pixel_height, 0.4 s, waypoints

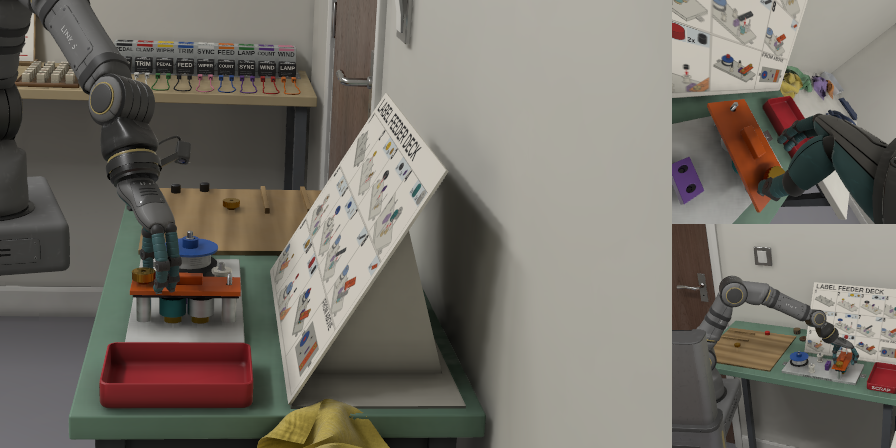R -192 464 1266, 0 100 0, 43 0 -90, 51, tips 12 5 104, 20 69 105, 5 69 106. Base. Camera 541, 1 29 96, 100 -5 0

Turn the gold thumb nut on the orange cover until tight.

R152284075500500500492t501508500i500500500m500500500 B500500500
